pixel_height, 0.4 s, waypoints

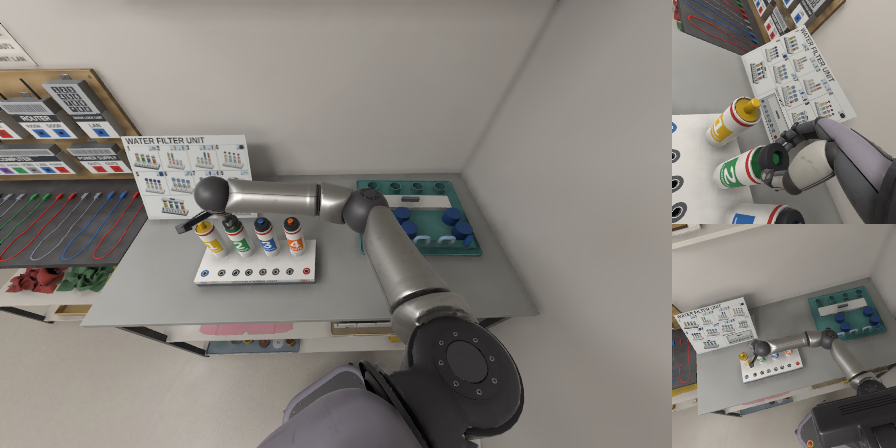R -295 479 391, -1 100 2, -52 -2 86, 34, tips 13 16 104, 20 62 105, 5 63 105, -8 36 46. Base. Head -31 52. Camera 678, 0 78 62, 100 0 0

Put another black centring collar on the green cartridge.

R230222188500500500485t501511498i499494499m500494499r500500500 B500500500
